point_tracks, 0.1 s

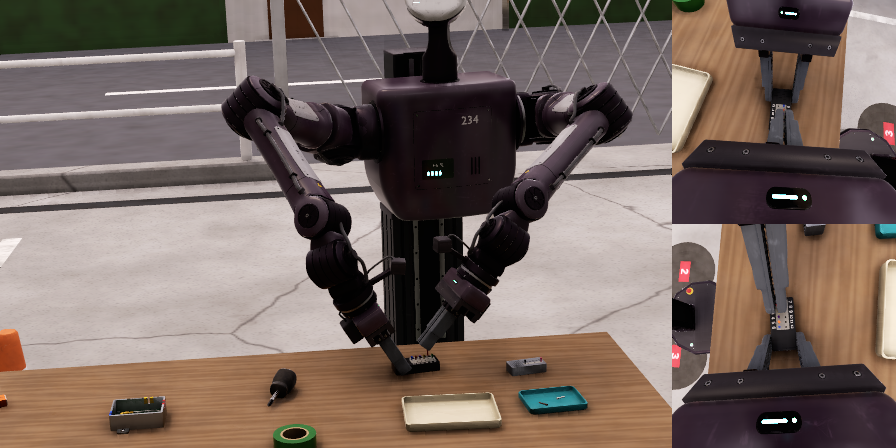R 104 227 1849, 53 79 31, 19 25 -95, 34. L 151 193 1854, -60 80 9, -19 -25 95, 2. Camera 730, -4 -96 -26
0: (359.9, 305.2, 1.811)
1: (394.3, 354.7, 1.874)
2: (402.3, 366.6, 1.823)
10: (470.3, 282.1, 1.843)
11: (424.5, 337.3, 1.864)
12: (428.0, 341.8, 1.844)

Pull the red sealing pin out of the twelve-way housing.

0: (359.9, 310.3, 1.815)
1: (396.3, 363.5, 1.863)
2: (399.2, 368.0, 1.844)
10: (469.5, 278.8, 1.839)
11: (423.6, 334.0, 1.860)
12: (427.3, 338.8, 1.839)
